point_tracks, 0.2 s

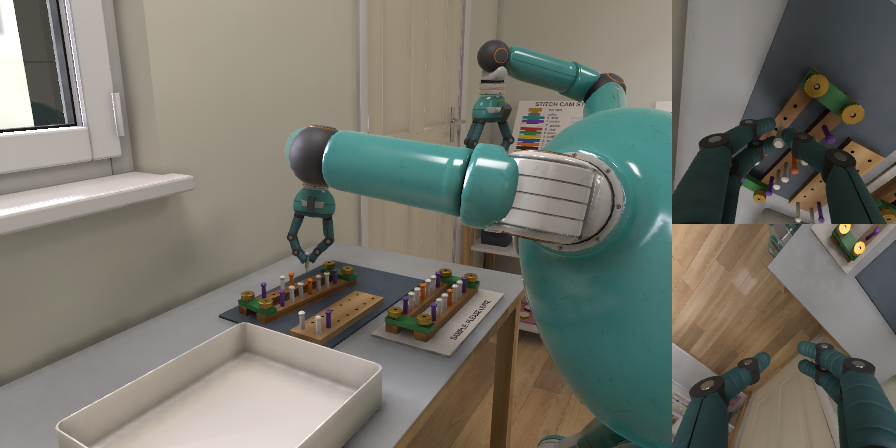R 367 -157 1264, 3 96 27, -97 9 -22, 29, tips 0 -24 145, 12 23 147, -12 23 147. L -56 68 1138, -10 98 18, 98 13 -16, 3, tips 0 6 145, 12 -17 146, -12 -11 147. Base. Camera 445, -2 -96 -27
0: (490.1, 106.4, 1.233)
1: (497.0, 156.9, 1.270)
2: (478.3, 158.2, 1.259)
3: (0.000, -0.024, 0.145)
4: (0.012, 0.023, 0.147)
5: (-0.012, 0.023, 0.147)
10: (314.2, 199.8, 1.116)
11: (314.4, 255.3, 1.136)
12: (304.2, 253.9, 1.140)
13: (0.000, 0.006, 0.145)
14: (0.012, -0.017, 0.146)
15: (-0.012, -0.011, 0.147)
base: (0.000, 0.000, 0.000)

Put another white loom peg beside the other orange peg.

0: (490.1, 106.4, 1.232)
1: (497.1, 156.9, 1.270)
2: (478.3, 158.2, 1.259)
3: (0.000, -0.023, 0.145)
10: (312.9, 203.5, 1.114)
11: (314.4, 258.6, 1.138)
12: (305.4, 257.5, 1.141)
13: (0.000, 0.000, 0.142)
15: (-0.012, -0.003, 0.144)
